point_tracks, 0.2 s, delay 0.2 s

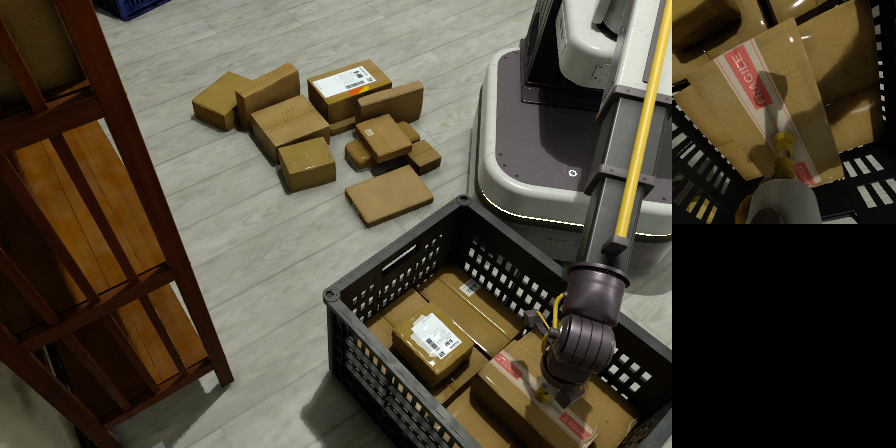R 342 285 900, 0 63 78, 87 -39 31, 40. Camera 1117, -1 -63 -78
0: (564.7, 364.4, 0.806)
1: (527.3, 403.8, 0.891)
2: (554.5, 386.3, 0.909)

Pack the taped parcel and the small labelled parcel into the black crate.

0: (579.6, 345.2, 0.757)
1: (538.4, 388.8, 0.841)
2: (567.0, 370.6, 0.859)
